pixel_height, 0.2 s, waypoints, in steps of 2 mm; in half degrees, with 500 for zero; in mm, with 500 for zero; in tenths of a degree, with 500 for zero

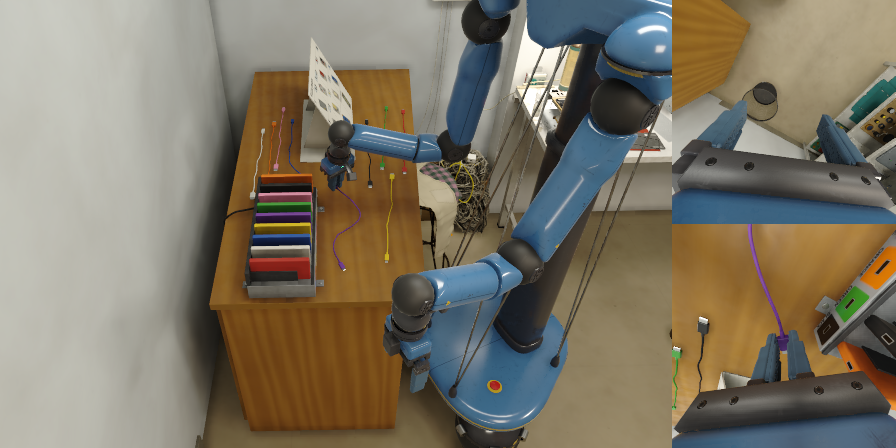R -19 1101 1367, -9 98 20, -80 4 -60, 15. L 125 987 636, 0 100 0, 42 0 -91, 94. Base. Camera 1915, -1 68 73, 100 1 0

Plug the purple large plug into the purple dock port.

R333188409498482500485 L403364464 B500500500
